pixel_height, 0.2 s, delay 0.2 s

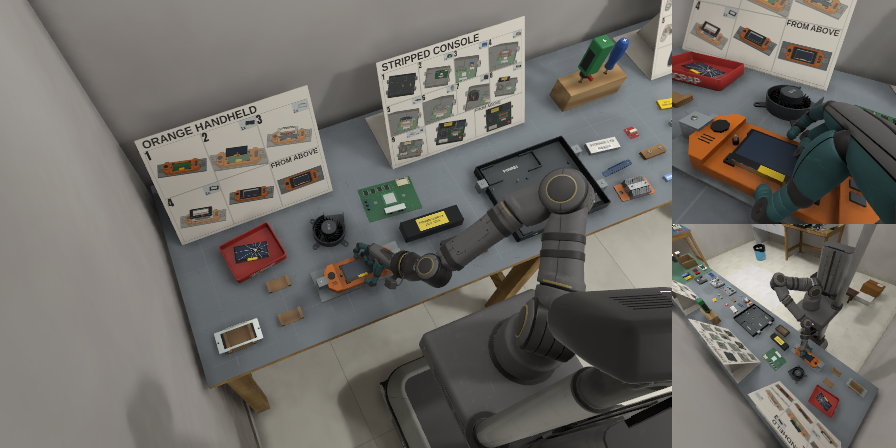R 48 1220 500, -57 80 -17, -38 -7 92, 38, tips 14 3 95, 13 72 95, 5 37 62. Base. Camera 1244, -1 89 46, 100 1 0

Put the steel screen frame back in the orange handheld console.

R359265043500500500498t499502499i499500500m500500500 B500500500
